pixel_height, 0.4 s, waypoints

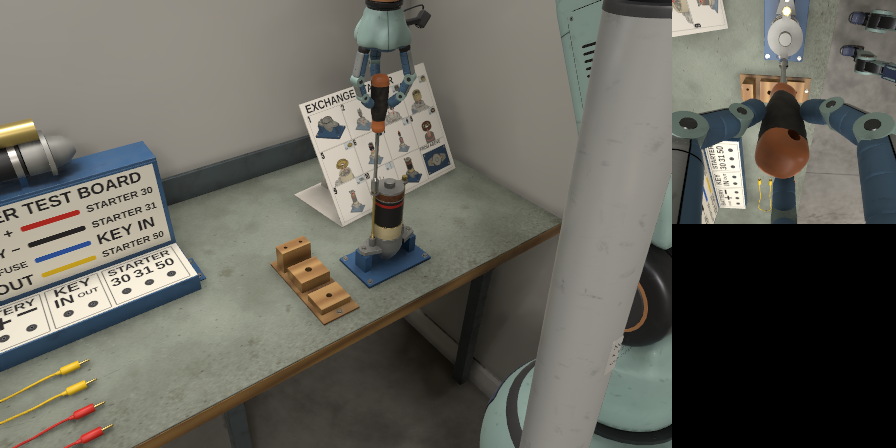R 72 356 861, -1 100 0, 13 0 -99, 30, tips 0 -25 147, 20 12 147, -19 11 147. Base. Camera 744, 0 59 81, 100 1 0

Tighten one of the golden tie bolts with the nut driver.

R379096388500506500481t500515493i482490490m519489489 B500500500
